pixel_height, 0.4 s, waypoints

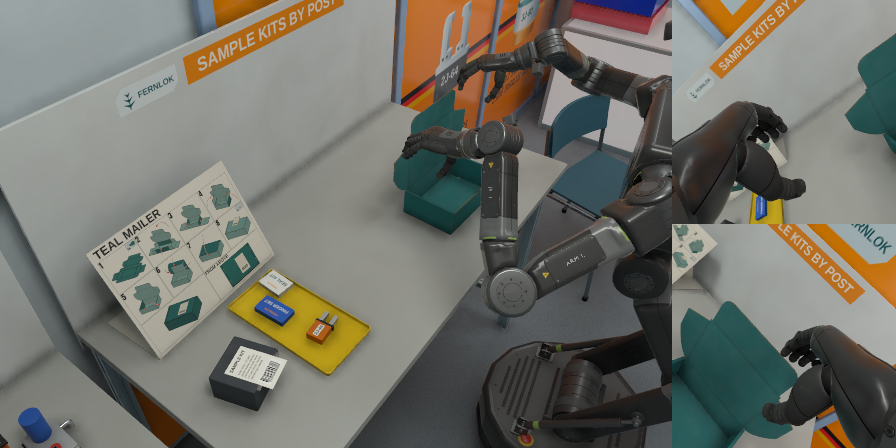R 370 787 1430, -36 93 10, -89 -37 25, 67, tips 15 6 124, 21 88 125, 4 88 125, -13 88 122, -28 91 109. L 198 784 1099, -28 92 26, 71 38 -59, 67, tips 15 -6 125, 21 -88 125, 4 -88 126, -13 -88 122, -28 -91 109. Base. Camera 1125, -1 66 75, 100 2 0

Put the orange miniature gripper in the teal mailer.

R476091341500500500499t500501500i500499500m500499500r500499500l500500500 L428161342500501500499i500501500m500500500r500500500l500500500 B453546574
